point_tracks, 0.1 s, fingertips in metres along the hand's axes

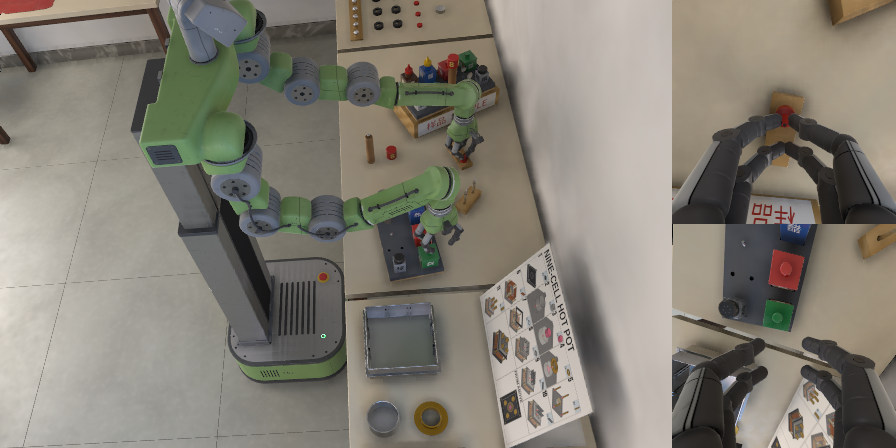R 278 44 1697, 11 56 82, 92 -38 13, 40, tips 19 -28 146, 18 28 147, -18 28 146, -18 -28 146. L 405 -235 2029, 11 57 82, -86 47 -21, 4, tips 19 11 146, 18 -10 146, -18 -4 147, -18 7 147. Base. Camera 1612, -11 -57 -82
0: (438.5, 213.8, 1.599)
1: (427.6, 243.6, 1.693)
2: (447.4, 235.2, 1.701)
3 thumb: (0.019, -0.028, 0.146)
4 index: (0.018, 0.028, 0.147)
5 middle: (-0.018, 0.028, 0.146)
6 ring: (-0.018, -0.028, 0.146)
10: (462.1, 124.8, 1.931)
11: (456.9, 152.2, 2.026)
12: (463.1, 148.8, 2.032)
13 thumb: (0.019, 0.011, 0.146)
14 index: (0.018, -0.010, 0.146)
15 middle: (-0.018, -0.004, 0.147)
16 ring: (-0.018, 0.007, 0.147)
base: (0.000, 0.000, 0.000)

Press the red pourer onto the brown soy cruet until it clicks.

0: (438.6, 213.8, 1.599)
1: (427.7, 243.6, 1.693)
2: (447.5, 235.2, 1.701)
3 thumb: (0.018, -0.028, 0.146)
5 middle: (-0.018, 0.028, 0.147)
10: (461.5, 122.8, 1.920)
11: (456.9, 150.1, 2.016)
12: (462.0, 147.3, 2.020)
13 thumb: (0.019, 0.001, 0.142)
14 index: (0.018, 0.003, 0.140)
15 middle: (-0.018, 0.011, 0.139)
16 ring: (-0.018, -0.008, 0.140)
